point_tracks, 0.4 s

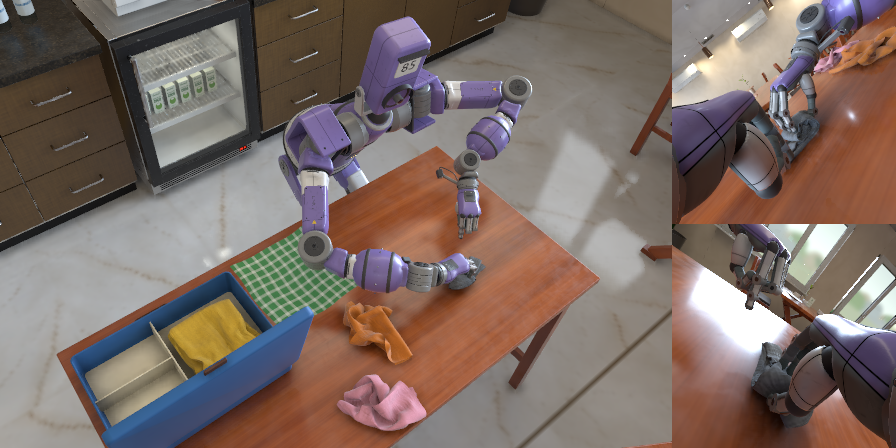R 359 148 1797, 32 42 85, 78 -62 1, 33, tips 15 21 124, 21 69 125, 4 69 126, -12 69 122. L 382 33 1851, -3 91 42, -2 -42 91, 0, tips 21 -44 80, 17 -48 125, 6 -43 74, -10 -40 66. Base. Camera 1486, 3 -64 -77
0: (449.8, 258.1, 1.695)
1: (449.4, 278.6, 1.797)
2: (463.3, 267.5, 1.797)
3: (0.015, 0.021, 0.124)
4: (0.021, 0.069, 0.125)
5: (0.004, 0.069, 0.126)
6: (-0.012, 0.069, 0.122)
10: (465.3, 197.3, 1.800)
11: (459.8, 232.3, 1.860)
12: (461.2, 235.2, 1.842)
13: (0.021, -0.044, 0.080)
14: (0.017, -0.048, 0.125)
15: (0.006, -0.043, 0.074)
16: (-0.010, -0.040, 0.066)
base: (0.000, 0.000, 0.000)

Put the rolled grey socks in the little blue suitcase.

0: (449.7, 259.0, 1.700)
1: (452.7, 276.8, 1.802)
2: (462.8, 268.5, 1.801)
3: (0.015, 0.029, 0.124)
4: (0.021, 0.061, 0.125)
5: (0.004, 0.060, 0.126)
6: (-0.012, 0.061, 0.122)
10: (465.4, 197.3, 1.800)
11: (459.9, 232.3, 1.860)
12: (461.3, 235.2, 1.841)
14: (0.017, -0.048, 0.124)
15: (0.006, -0.044, 0.075)
